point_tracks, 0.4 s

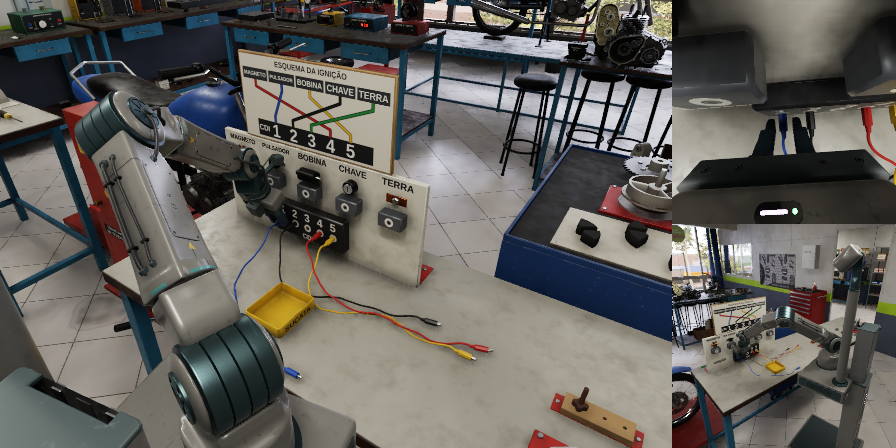R -148 -12 1195, 29 54 79, 82 30 -50, 24. Base. Camera 714, -1 -84 -54
0: (258.2, 190.8, 1.099)
1: (271.3, 215.9, 1.206)
2: (284.0, 220.9, 1.184)
base: (0.000, 0.000, 0.000)

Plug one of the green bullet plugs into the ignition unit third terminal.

0: (253.1, 185.3, 1.060)
1: (267.0, 213.3, 1.164)
2: (279.5, 218.9, 1.141)
